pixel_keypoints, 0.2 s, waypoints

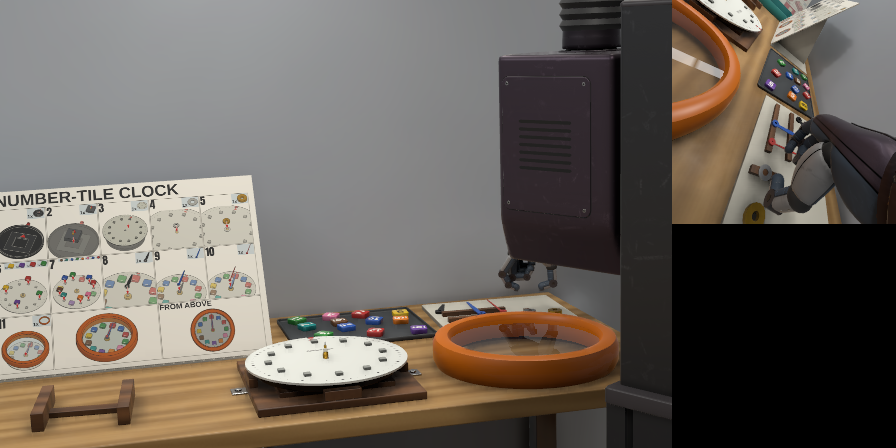R 323 113 1875, 4 98 17, -99 2 14, 18, tips 14 18 90, 14 60 92, 5 37 62, -8 34 56, -18 33 50. Base. Camera 1276, -4 -98 -17

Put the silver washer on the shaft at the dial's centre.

R691507501705612501679612501t500499500i500501500m500500500r500500500l500500500
